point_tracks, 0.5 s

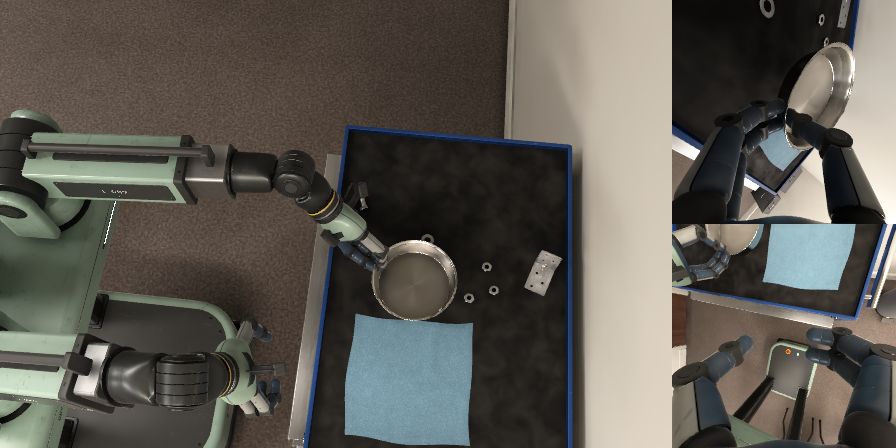R -103 214 1158, 35 9 93, 14 98 -14, 55, tips 0 -43 142, 12 30 131, -12 30 131. L 77 67 1356, 59 60 54, 62 9 -78, 0, tips 0 6 145, 12 -7 146, -12 -7 146. Camera 1368, -3 -39 -92
0: (230.0, 370.9, 1.046)
1: (264.6, 338.7, 1.163)
2: (270.7, 388.4, 1.153)
3: (0.000, -0.043, 0.142)
4: (0.012, 0.030, 0.131)
5: (-0.012, 0.030, 0.131)
10: (338.5, 219.8, 1.291)
11: (381.5, 261.3, 1.348)
12: (374.2, 259.9, 1.364)
13: (0.000, 0.006, 0.145)
14: (0.012, -0.007, 0.146)
15: (-0.012, -0.007, 0.146)

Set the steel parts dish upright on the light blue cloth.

0: (229.9, 371.0, 1.046)
1: (265.6, 347.3, 1.161)
2: (269.6, 379.7, 1.155)
3: (0.000, -0.026, 0.130)
4: (0.012, 0.020, 0.131)
5: (-0.012, 0.020, 0.131)
10: (339.6, 291.1, 1.260)
11: (381.2, 332.1, 1.318)
12: (373.7, 329.3, 1.334)
13: (0.000, -0.021, 0.127)
14: (0.012, 0.014, 0.134)
15: (-0.012, 0.014, 0.134)
